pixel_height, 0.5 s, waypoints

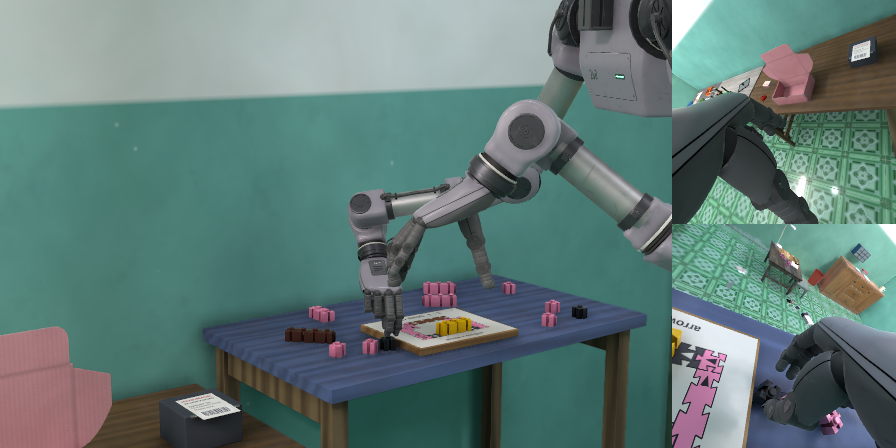R 102 562 1975, 0 100 0, 22 0 -98, 34, tips 15 22 125, 23 72 125, 5 71 125, -11 40 66, -27 37 59. L 136 301 1285, -2 100 -2, 97 1 -25, 96, tips 15 12 123, 26 -105 124, 5 -106 125, -16 -106 122, -40 -102 103. Base. Camera 611, 0 18 98, 100 1 0

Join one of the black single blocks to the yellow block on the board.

R388335029500501500501t500501500i500500501m500500500r500500500l500500499 L442277310 B500500500
